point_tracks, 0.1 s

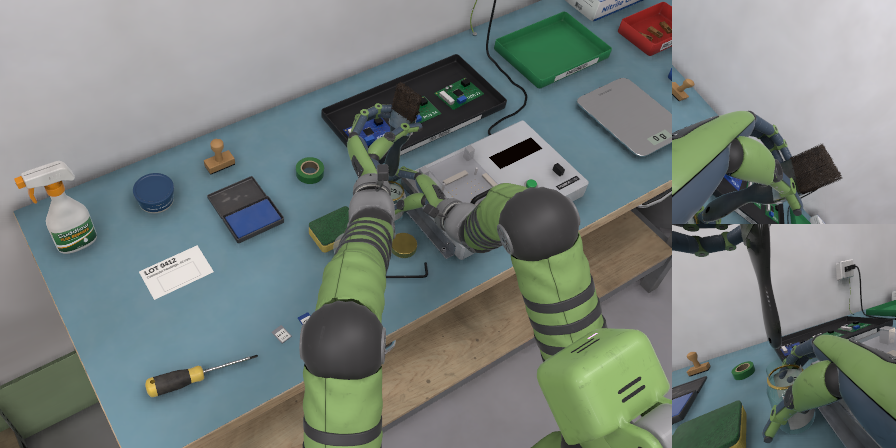R 99 -39 1561, -74 22 64, 9 -91 41, 65, tips 15 3 146, 24 82 144, 6 84 145. L 118 -191 1390, 63 -62 47, 78 51 -38, 49, tips 14 -7 146, 23 -70 144, 6 -72 144. Camera 1248, 3 -61 -79
0: (430.4, 189.7, 1.484)
1: (381.5, 222.6, 1.543)
2: (384.2, 185.8, 1.578)
3: (0.015, 0.003, 0.146)
4: (0.024, 0.082, 0.144)
5: (0.006, 0.084, 0.145)
10: (358.8, 156.7, 1.333)
11: (414.3, 128.0, 1.377)
12: (383.9, 110.9, 1.403)
13: (0.014, -0.007, 0.146)
14: (0.023, -0.070, 0.144)
15: (0.006, -0.072, 0.144)

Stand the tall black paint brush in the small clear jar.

0: (430.3, 190.0, 1.485)
1: (381.7, 219.5, 1.547)
2: (383.9, 189.4, 1.576)
3: (0.016, 0.022, 0.148)
4: (0.022, 0.063, 0.141)
5: (0.005, 0.071, 0.142)
10: (358.7, 161.9, 1.344)
11: (410.5, 131.4, 1.391)
12: (386.8, 118.4, 1.412)
13: (0.016, -0.033, 0.148)
14: (0.021, -0.053, 0.139)
15: (0.005, -0.062, 0.141)
